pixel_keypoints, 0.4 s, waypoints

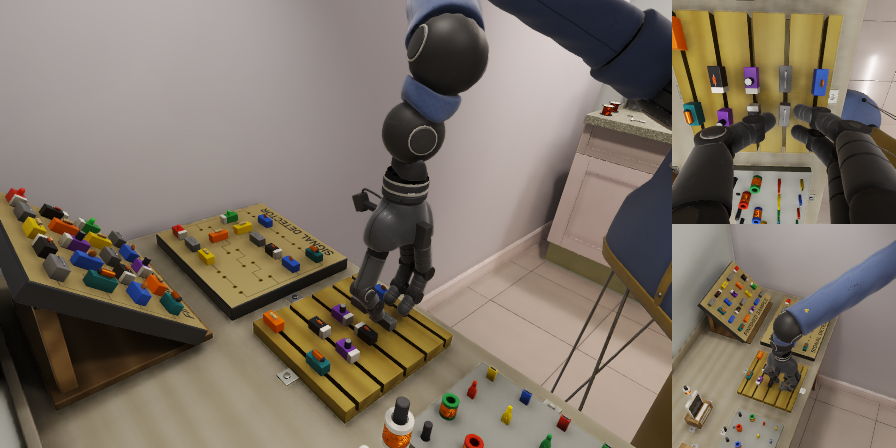R 78 119 674, -7 88 46, 77 -25 59, 21, tips 0 -23 177, 15 21 178, -15 21 178. Base. Camera 1261, 7 -88 -47

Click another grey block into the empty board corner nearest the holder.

R559528512538637509559621513t500500500i500500500m500500500 B500500500
